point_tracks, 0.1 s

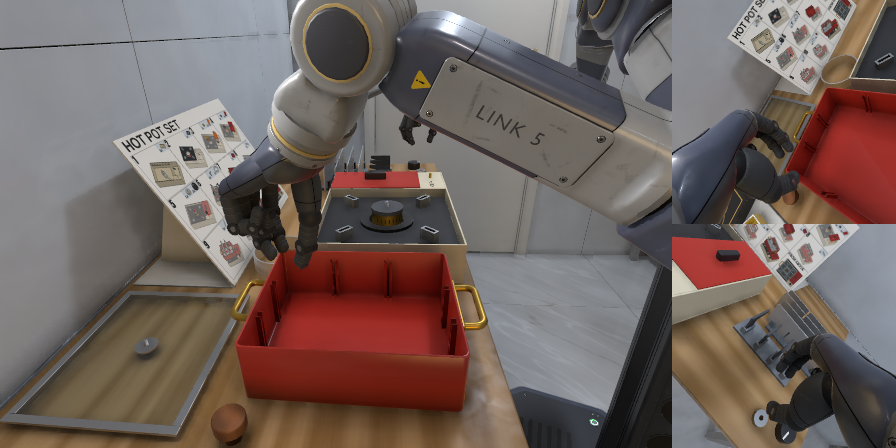R 236 -238 1122, 4 90 43, -98 12 -16, 38, tips 15 20 124, 24 73 125, 6 73 125, -10 40 66, -22 39 60. L -51 28 426, 5 90 43, 75 25 -62, 24, tips 15 -27 124, 24 -66 125, 7 -66 125, -10 -40 66, -21 -39 60. Base. Camera 399, -5 -90 -43
0: (421.6, 93.2, 1.071)
1: (429.2, 137.0, 1.127)
2: (409.5, 138.8, 1.117)
3: (0.015, 0.020, 0.124)
4: (0.024, 0.073, 0.125)
5: (0.006, 0.073, 0.125)
6: (-0.010, 0.040, 0.066)
7: (-0.022, 0.039, 0.060)
10: (273.6, 136.8, 0.374)
11: (301.2, 255.3, 0.412)
12: (273.4, 243.2, 0.439)
13: (0.015, -0.027, 0.124)
14: (0.024, -0.066, 0.125)
15: (0.007, -0.066, 0.125)
16: (-0.010, -0.040, 0.066)
17: (-0.021, -0.039, 0.060)
base: (0.000, 0.000, 0.000)

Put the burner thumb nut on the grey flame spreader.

0: (422.7, 99.9, 1.108)
1: (430.3, 141.9, 1.163)
2: (411.1, 143.6, 1.157)
3: (0.015, 0.020, 0.125)
6: (-0.010, 0.041, 0.066)
10: (273.6, 136.6, 0.374)
11: (301.3, 255.2, 0.412)
12: (273.3, 242.9, 0.440)
